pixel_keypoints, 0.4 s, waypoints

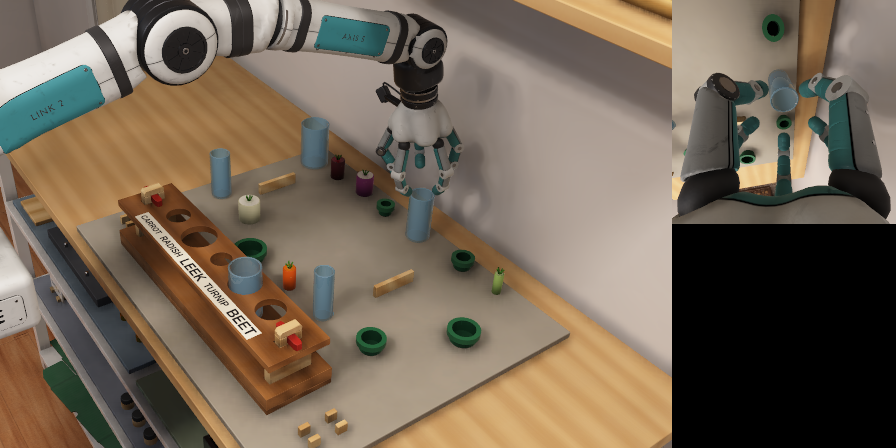R 146 -83 1401, 9 77 64, 94 15 -32, 68, tips 0 -42 146, 40 -13 147, 25 34 147, -25 34 146, -40 -13 146. Base. Camera 1729, 4 -82 -58

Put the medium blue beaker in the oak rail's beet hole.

R584345508563428507610438508t500500500i500500500m500500500r500500500l500500500 B500500500
